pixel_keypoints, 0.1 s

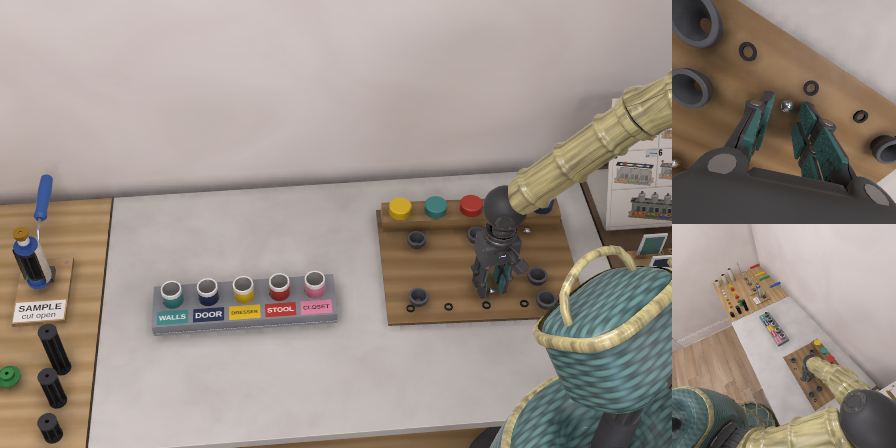R 326 123 1919, 0 67 74, -97 19 -17, 34. Base. Camera 1551, 0 -66 -75

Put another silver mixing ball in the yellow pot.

R659530501659583499645587501 B500500500
